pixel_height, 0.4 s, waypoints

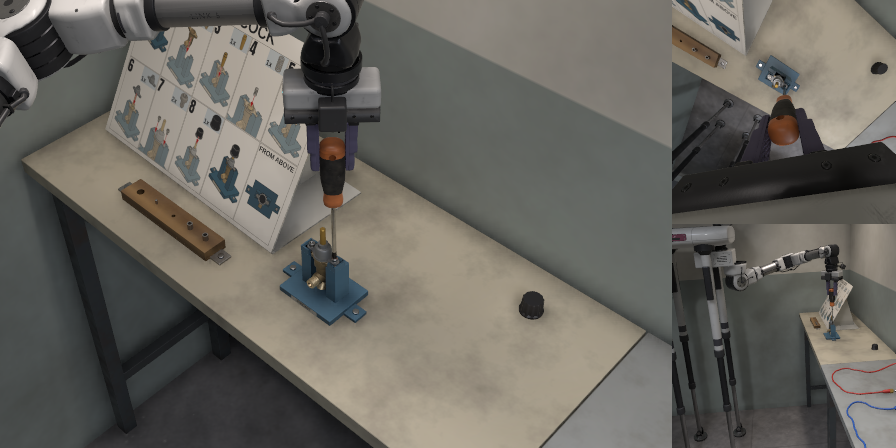R -9 764 911, 0 100 1, 100 0 3, 31. Base. Camera 1025, 0 69 72, 100 1 0

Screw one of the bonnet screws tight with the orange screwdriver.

R332160257500612501469
